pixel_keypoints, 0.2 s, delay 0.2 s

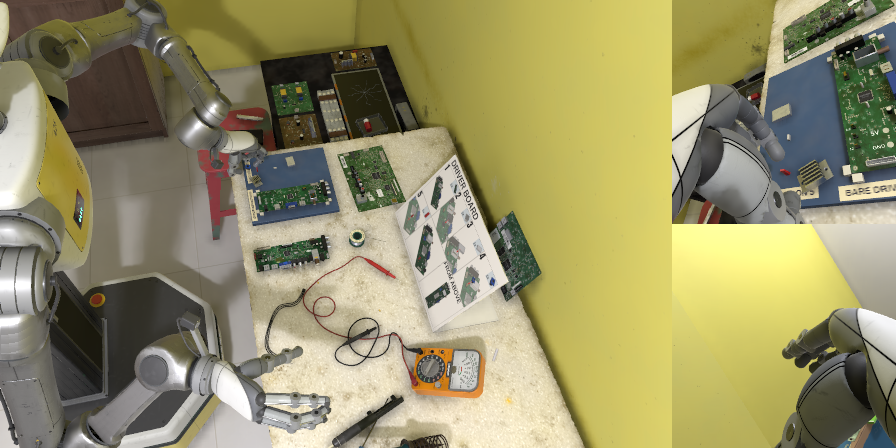R -45 239 900, 93 -14 34, 36 53 -77, 104, tips 9 -10 133, 25 112 135, 7 113 135, -11 113 131. L -237 -147 1534, -3 54 84, -82 47 -33, 18, tips 16 -27 122, 18 -75 123, 7 -47 80, -11 -43 71. Base. Camera 1279, 3 -54 -84

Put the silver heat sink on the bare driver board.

R396752500 L411379510408428509423417511t501500500i500500500m500500500r500500500 B500500500
